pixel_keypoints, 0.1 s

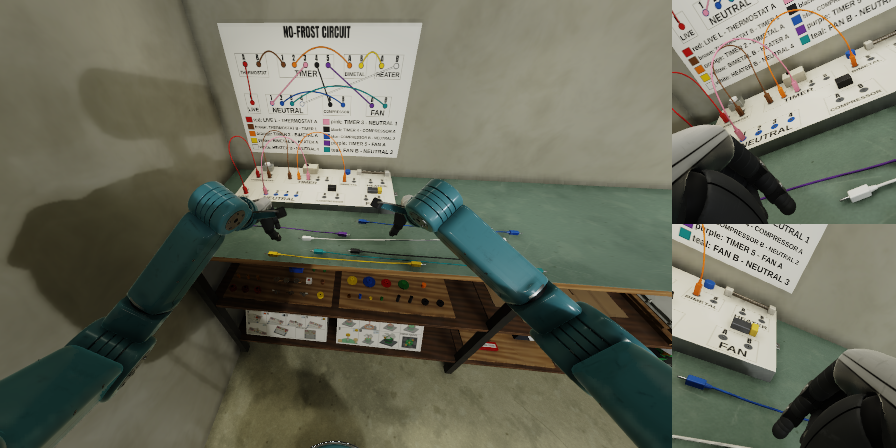R 156 8 593, -19 59 79, 43 -67 61, 13, tips 15 27 124, 16 67 125, 6 44 74. L -153 18 582, 24 63 74, 22 71 -67, 14, tips 15 -27 124, 16 -67 126, 6 -44 75. Base. Camera 525, 0 -75 -66

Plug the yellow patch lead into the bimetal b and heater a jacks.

R578457503563512501564503493t500500500i500500500m500500500 L423457513439514515438503506t500501500i500500500m500500500 B500500500
